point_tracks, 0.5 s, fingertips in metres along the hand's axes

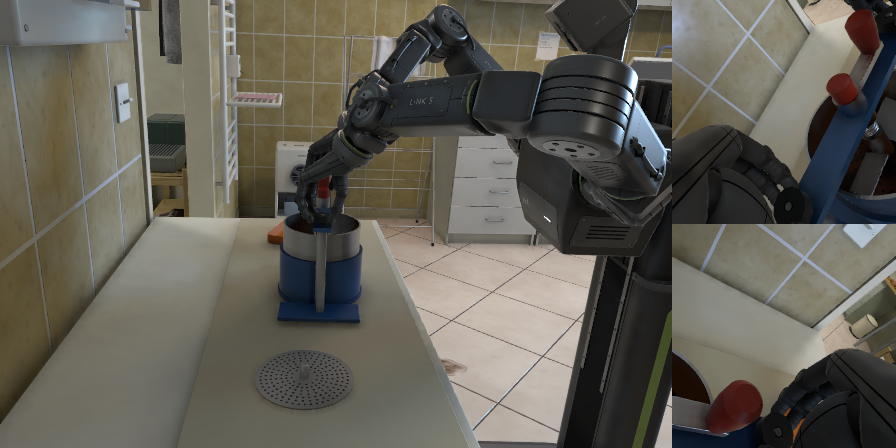R -25 -80 1088, -4 95 32, -90 -17 40, 21, tips 13 23 104, 18 57 105, 3 56 105, -11 53 102, -23 55 92. L -20 -15 900, -3 95 32, 90 16 -40, 20, tips 11 -24 104, 19 -57 106, 3 -56 105, -10 -52 102, -23 -54 92. Base. Camera 1275, 4 -95 -32
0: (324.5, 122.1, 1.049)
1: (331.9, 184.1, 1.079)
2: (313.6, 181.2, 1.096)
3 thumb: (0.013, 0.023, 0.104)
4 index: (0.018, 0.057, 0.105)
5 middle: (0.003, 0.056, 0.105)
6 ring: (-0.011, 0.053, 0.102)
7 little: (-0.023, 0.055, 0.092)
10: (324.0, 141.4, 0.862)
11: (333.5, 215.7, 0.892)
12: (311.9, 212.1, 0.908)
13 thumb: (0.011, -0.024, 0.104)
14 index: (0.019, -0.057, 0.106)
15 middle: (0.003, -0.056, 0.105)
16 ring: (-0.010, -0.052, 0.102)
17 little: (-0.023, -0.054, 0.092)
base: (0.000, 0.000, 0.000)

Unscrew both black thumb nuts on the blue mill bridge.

0: (324.8, 121.8, 1.050)
1: (327.7, 181.5, 1.097)
2: (317.7, 183.2, 1.081)
3 thumb: (0.014, 0.040, 0.099)
4 index: (0.018, 0.046, 0.102)
5 middle: (0.003, 0.050, 0.103)
6 ring: (-0.011, 0.051, 0.102)
7 little: (-0.023, 0.053, 0.092)
10: (324.0, 140.5, 0.862)
11: (327.6, 211.4, 0.909)
12: (315.6, 214.0, 0.893)
13 thumb: (0.016, -0.042, 0.098)
14 index: (0.017, -0.044, 0.102)
15 middle: (0.004, -0.051, 0.103)
17 little: (-0.023, -0.052, 0.092)
